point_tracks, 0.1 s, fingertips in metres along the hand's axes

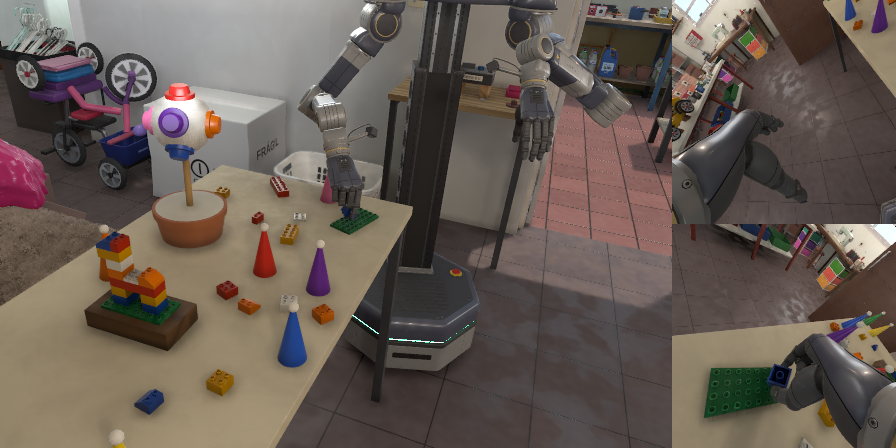R 34 -34 1337, -3 87 50, 33 48 -81, 16, tips 15 25 124, 15 66 125, 6 45 62, -10 43 56, -22 42 50. L 456 -191 1304, -5 87 49, 5 -49 87, 96, tips 15 12 123, 21 -106 124, 4 -106 125, -13 -107 122, -28 -104 102. Base. Camera 1422, 5 -87 -49
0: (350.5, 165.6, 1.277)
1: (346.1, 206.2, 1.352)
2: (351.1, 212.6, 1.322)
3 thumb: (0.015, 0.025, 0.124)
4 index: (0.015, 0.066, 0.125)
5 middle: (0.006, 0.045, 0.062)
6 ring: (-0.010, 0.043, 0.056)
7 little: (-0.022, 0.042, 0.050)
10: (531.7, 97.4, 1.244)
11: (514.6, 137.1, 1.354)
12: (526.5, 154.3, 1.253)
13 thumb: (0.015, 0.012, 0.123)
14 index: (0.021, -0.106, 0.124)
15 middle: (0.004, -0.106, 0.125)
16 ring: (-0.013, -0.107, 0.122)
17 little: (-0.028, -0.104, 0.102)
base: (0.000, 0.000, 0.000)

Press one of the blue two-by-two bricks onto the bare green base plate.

0: (353.9, 166.4, 1.277)
1: (344.1, 208.7, 1.339)
2: (347.0, 212.5, 1.323)
3 thumb: (0.016, 0.038, 0.121)
4 index: (0.017, 0.054, 0.122)
7 little: (-0.022, 0.042, 0.051)
